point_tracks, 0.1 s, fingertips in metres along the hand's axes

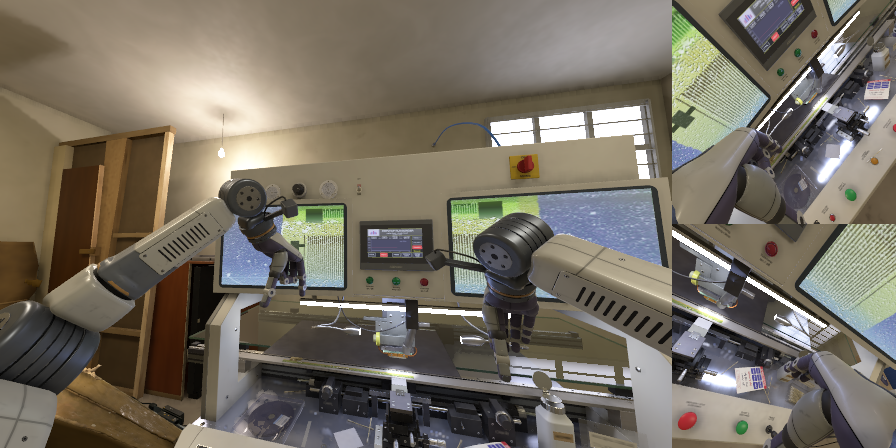R 287 231 390, 0 100 -10, 52 8 85, 96, tips 15 -12 123, 21 106 124, 4 106 125, -13 107 122, -28 104 102. L -106 152 478, 0 100 -9, -52 -8 -85, 67, tips 15 10 124, 15 -100 125, 6 -43 74, -10 -40 66, -21 -39 60. Base. Camera 376, 0 -100 10
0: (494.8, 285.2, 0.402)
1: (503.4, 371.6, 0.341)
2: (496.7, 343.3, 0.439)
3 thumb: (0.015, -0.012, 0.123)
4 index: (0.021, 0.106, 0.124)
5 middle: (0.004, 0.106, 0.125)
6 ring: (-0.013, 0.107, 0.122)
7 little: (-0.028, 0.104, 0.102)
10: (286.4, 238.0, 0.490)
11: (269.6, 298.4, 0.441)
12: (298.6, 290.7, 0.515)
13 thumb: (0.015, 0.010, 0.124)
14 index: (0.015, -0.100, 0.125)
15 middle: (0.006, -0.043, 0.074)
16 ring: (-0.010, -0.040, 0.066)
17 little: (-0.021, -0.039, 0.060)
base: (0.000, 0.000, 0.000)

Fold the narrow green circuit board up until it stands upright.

0: (494.6, 285.2, 0.402)
1: (503.2, 371.6, 0.341)
2: (496.6, 343.3, 0.440)
10: (279.2, 251.8, 0.493)
11: (267.3, 312.1, 0.457)
12: (290.0, 302.9, 0.517)
13 thumb: (0.015, -0.003, 0.125)
14 index: (0.015, -0.087, 0.120)
15 middle: (0.006, -0.044, 0.075)
